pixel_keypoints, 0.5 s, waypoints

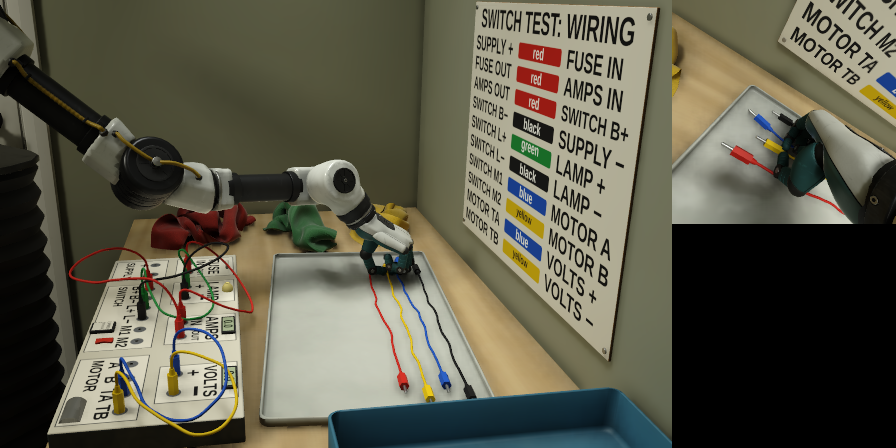R 98 100 1302, -1 92 39, 100 -1 5, 0, tips 18 36 105, 19 53 107, 6 44 72, -10 40 64, -21 39 58. Base. Camera 503, 0 -95 -31

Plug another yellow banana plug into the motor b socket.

R554473495544563495558563495t500506498i501494498m500500494r500500494l501501497 B500500500
